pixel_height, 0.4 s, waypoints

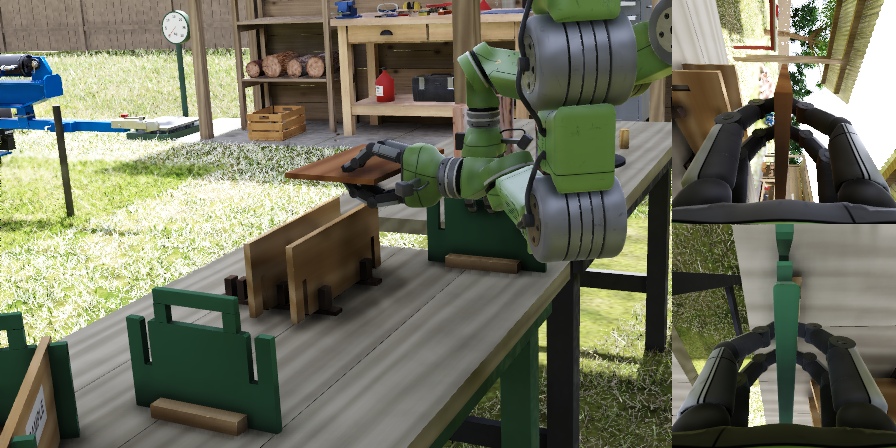R 248 465 1779, 0 100 0, -45 -1 -89, 5, tips 19 -9 145, 18 12 145, -18 11 145, -18 -10 145. L 11 324 1489, -86 0 51, 0 -100 1, 2, tips 18 8 146, 18 -10 146, -18 -10 146, -18 8 145. Base. Camera 583, -2 26 96, 100 6 0

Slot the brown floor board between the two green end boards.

R484205118500500500502t500498500i500501500m500501500r500498500 L355170260500500500498t500471482i500542470m500541470r500461472 B500499500
